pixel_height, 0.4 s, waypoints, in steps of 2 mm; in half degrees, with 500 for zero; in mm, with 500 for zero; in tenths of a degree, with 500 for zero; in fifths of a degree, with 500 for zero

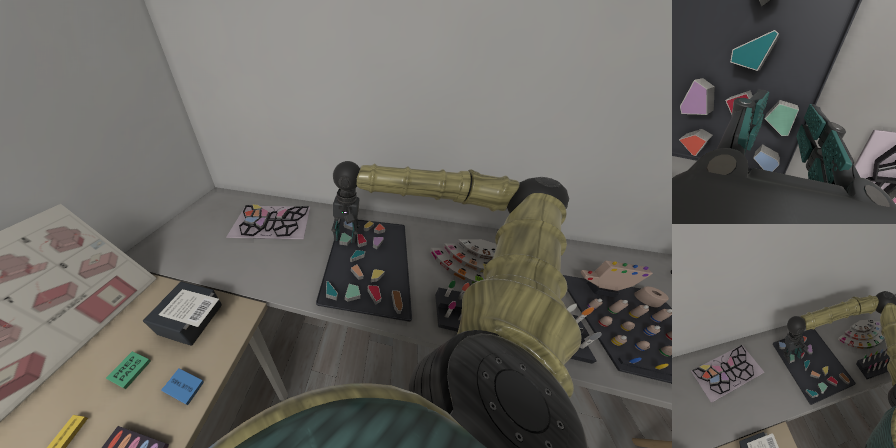R 34 536 613, 0 100 1, -98 0 19, 50. Base. Head -39 39. Camera 1390, 0 62 78, 100 0 0

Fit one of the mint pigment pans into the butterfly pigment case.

R345233426499503500500 B500500500 E500500
